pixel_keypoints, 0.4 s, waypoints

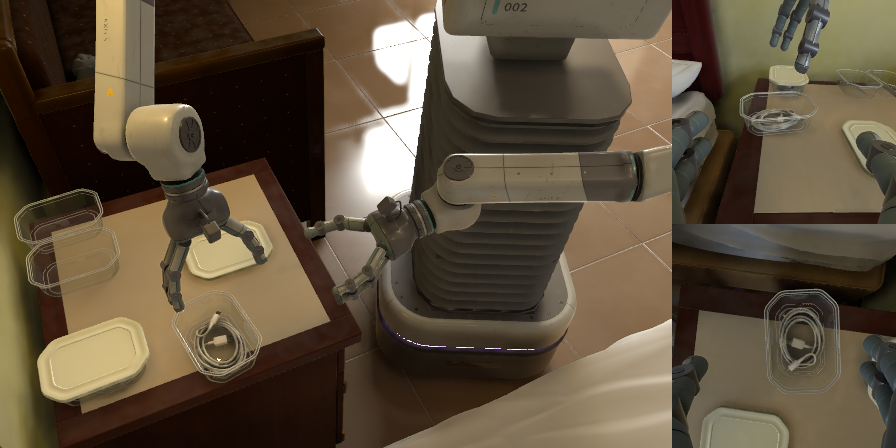R -177 79 898, 17 83 54, -82 42 -39, 124, tips 0 -71 146, 12 70 146, -12 70 146. L -14 60 965, -91 41 -8, -37 -69 63, 118, tips 0 68 146, 12 -67 146, -12 -67 146. Camera 1424, 1 -68 -73

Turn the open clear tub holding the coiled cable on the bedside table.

R364515546426577541344642543t500500499i500500500m500500500 L555541538477541537506633539t500500500i500500500m500500500
